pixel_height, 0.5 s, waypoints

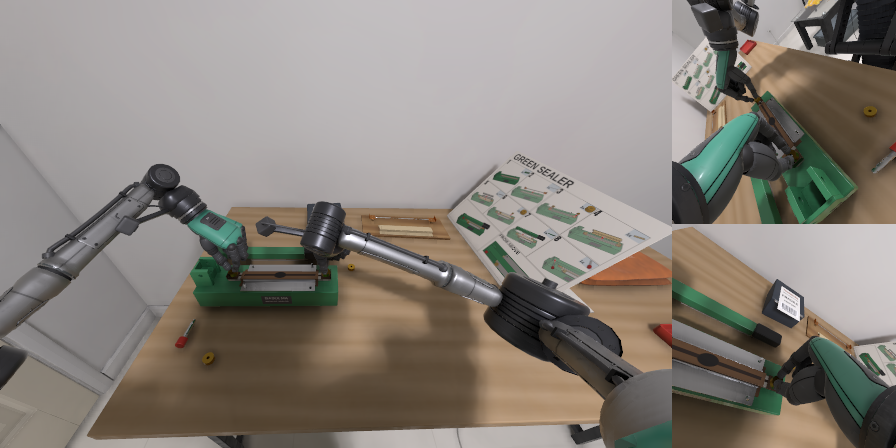R -13 398 365, -1 100 0, 15 0 99, 0, tips 15 38 124, 16 56 126, 6 43 74, -10 40 66, -21 39 60. L -233 399 359, 1 100 0, -98 1 19, 0, tips 15 -38 124, 16 -56 126, 6 -44 74, -10 -40 66, -21 -39 60. Base. Head -12 29. Camera 496, 2 60 80, 100 -3 0

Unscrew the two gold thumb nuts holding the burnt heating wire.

R325268090499416499501t500500500i500501500m500500499r500500500l500500500 L231268090499415501500t500500500i500500500m500500499r500500499l500500500
